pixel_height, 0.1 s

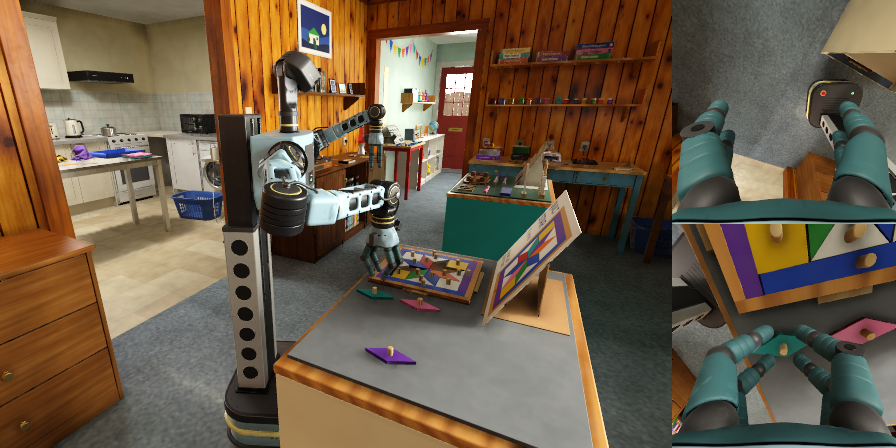R 125 432 901, 1 100 0, 78 -1 -63, 21, tips 19 -18 131, 19 18 131, -19 18 131, -19 -18 131. L 177 243 1635, 0 100 0, -6 0 -100, 112, tips 19 66 131, 19 -66 131, -19 -66 131, -19 66 131. Base. Camera 504, 0 31 95, 100 0 0

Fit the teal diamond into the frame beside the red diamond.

R372277067500507501501i500500500m500500500r500500500 L374162260500500500500 B500500500
